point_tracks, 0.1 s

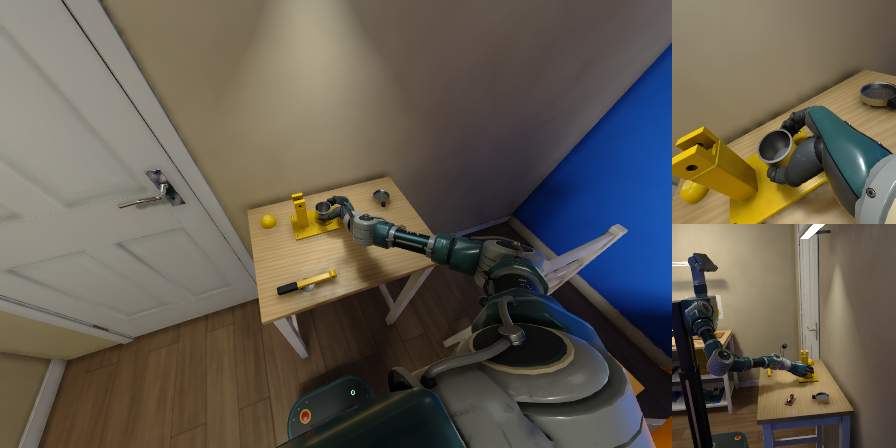R -38 -49 797, -77 11 63, 36 -74 57, 52, tips 15 10 124, 24 76 126, 7 76 125, -10 42 56, -22 42 51. Camera 650, 0 -62 -78
0: (351.9, 203.7, 0.721)
1: (320.3, 216.4, 0.776)
2: (328.1, 202.3, 0.817)
3: (0.015, 0.010, 0.124)
4: (0.024, 0.076, 0.126)
5: (0.007, 0.076, 0.125)
6: (-0.010, 0.042, 0.056)
7: (-0.022, 0.042, 0.051)

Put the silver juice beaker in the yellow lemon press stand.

0: (351.8, 204.3, 0.724)
1: (321.1, 215.4, 0.782)
2: (327.3, 204.1, 0.815)
3: (0.016, 0.028, 0.122)
4: (0.023, 0.067, 0.123)
5: (0.006, 0.068, 0.123)
7: (-0.021, 0.041, 0.051)
